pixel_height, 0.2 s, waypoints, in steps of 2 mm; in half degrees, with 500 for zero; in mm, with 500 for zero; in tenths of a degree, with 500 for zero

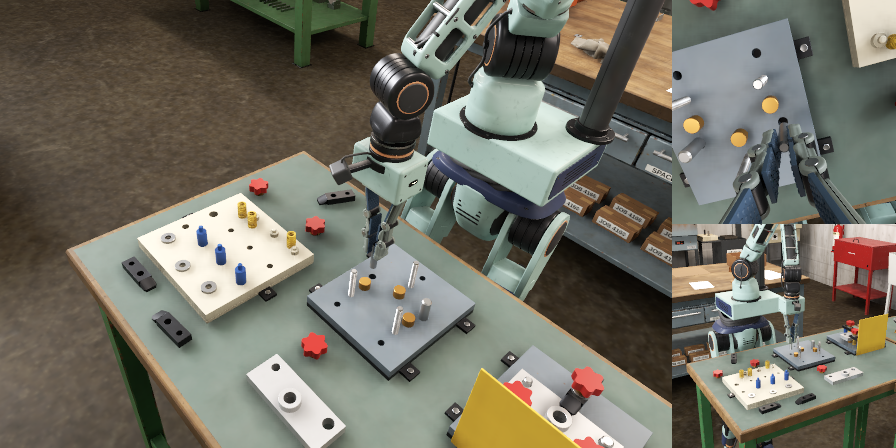R 106 584 643, 0 100 1, -67 0 74, 10. Base. Camera 1543, 4 65 76, 100 -7 0

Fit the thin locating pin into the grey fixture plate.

R376246477500500500490 B500500500
